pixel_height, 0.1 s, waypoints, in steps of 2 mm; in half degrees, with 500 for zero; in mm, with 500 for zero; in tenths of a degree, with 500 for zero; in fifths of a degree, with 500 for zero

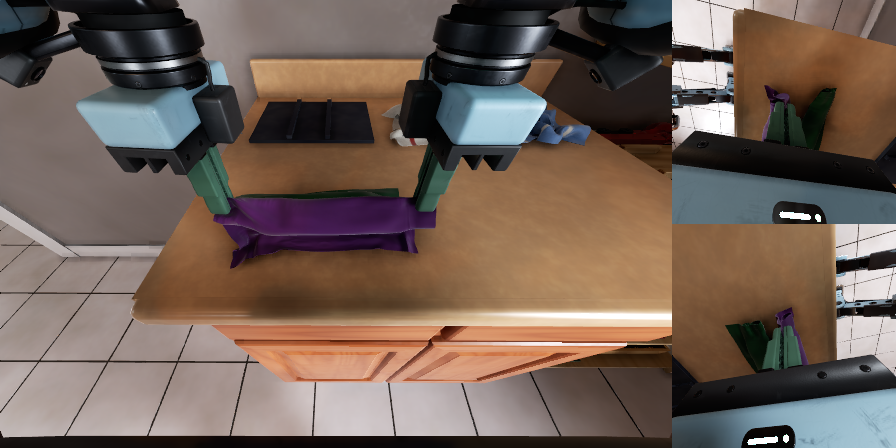R 102 172 192, 0 100 -2, -2 -2 -100, 2. L -132 173 189, -3 100 -2, 4 2 100, 3. Base. Head 0 49. Camera 1158, 0 75 66, 100 0 0

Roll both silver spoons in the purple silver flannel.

R416195485501501501498 L229197485500500499498 B500500500 E501500
